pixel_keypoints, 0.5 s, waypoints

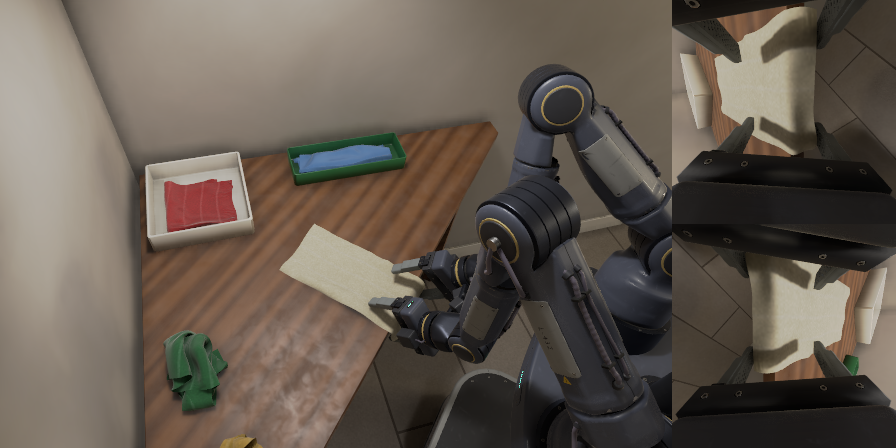R 160 126 1036, -71 21 67, -61 -65 -45, 84. L 103 199 990, -59 4 81, 49 81 32, 84. Base. Camera 889, 4 -62 -78

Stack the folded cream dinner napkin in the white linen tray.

R629567474 L604647463570664467547606466
